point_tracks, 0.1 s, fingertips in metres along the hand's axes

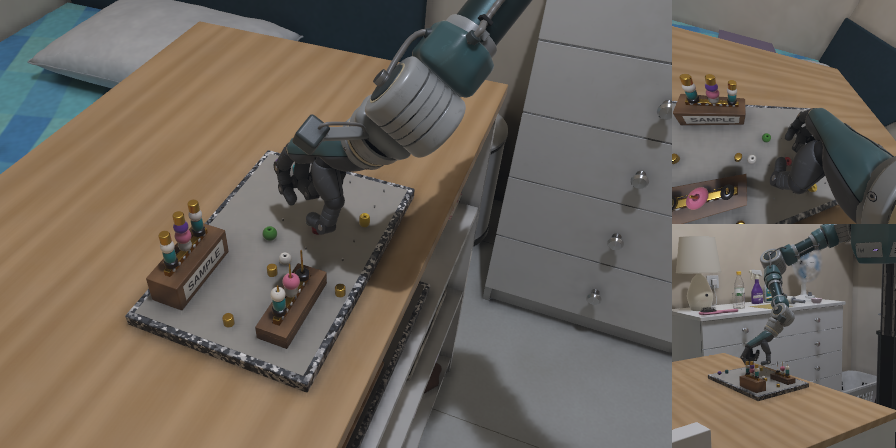R -41 -9 775, -22 80 56, -57 -57 59, 17, tips 17 24 106, 17 69 107, 7 43 74, -9 40 66, -22 39 59. Base. Camera 571, -1 -73 -68
0: (321.4, 125.1, 0.708)
1: (309.0, 224.0, 0.764)
2: (292.0, 206.3, 0.786)
3 thumb: (0.017, 0.024, 0.106)
4 index: (0.017, 0.069, 0.107)
5 middle: (0.007, 0.043, 0.074)
6 ring: (-0.009, 0.040, 0.066)
7 little: (-0.022, 0.039, 0.059)
base: (0.000, 0.000, 0.000)

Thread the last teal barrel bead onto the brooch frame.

0: (328.7, 110.8, 0.740)
1: (306.6, 205.4, 0.795)
2: (294.3, 187.2, 0.819)
4 index: (0.018, 0.069, 0.107)
5 middle: (0.007, 0.043, 0.073)
6 ring: (-0.009, 0.041, 0.065)
7 little: (-0.021, 0.039, 0.059)
